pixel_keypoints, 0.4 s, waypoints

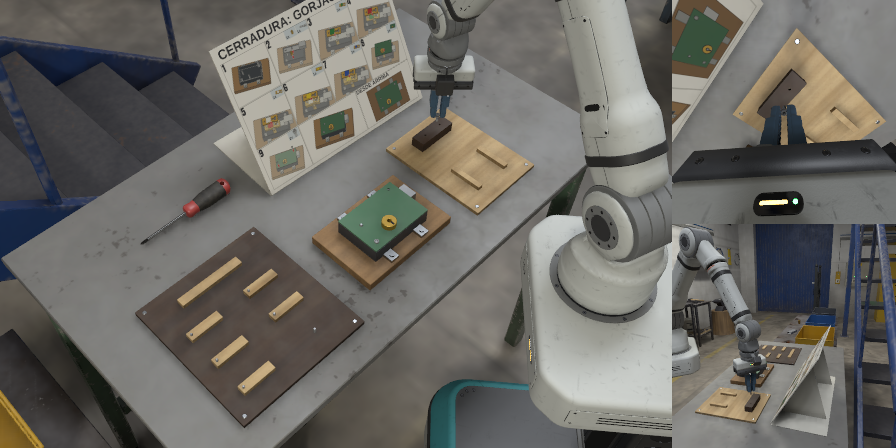R 203 -226 1519, 0 62 78, 100 0 -1, 7. Base. Camera 1124, 0 -62 -78

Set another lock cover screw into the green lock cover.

R574315438565390439574385443 B500500500
